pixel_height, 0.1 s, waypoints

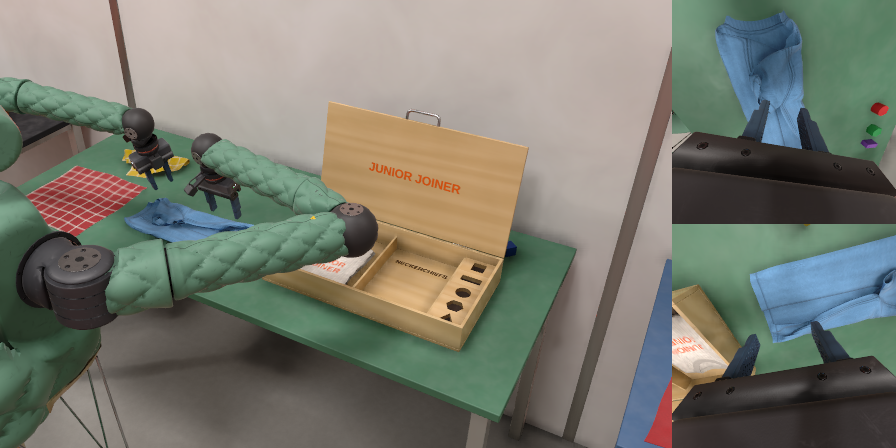R -308 1032 1591, 9 98 16, -87 0 49, 72. L -511 1022 1730, 13 97 19, 79 -22 58, 40. Base. Camera 1172, 0 56 83, 100 0 0

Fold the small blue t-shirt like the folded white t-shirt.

R223211138499500500497 L171174157495514506500 B500501500
